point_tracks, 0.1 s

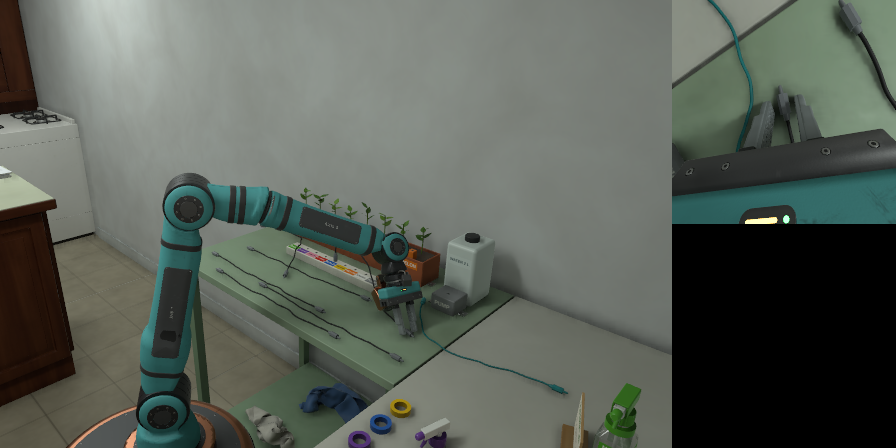R 196 287 1442, 21 97 -9, -89 16 -42, 27. Base. Camera 816, 1 -93 -37
0: (397.1, 284.7, 1.453)
1: (414.1, 325.9, 1.452)
2: (399.6, 330.0, 1.432)
base: (0.000, 0.000, 0.000)

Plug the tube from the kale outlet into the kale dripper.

0: (397.1, 284.8, 1.454)
1: (409.9, 327.2, 1.447)
2: (403.7, 328.9, 1.439)
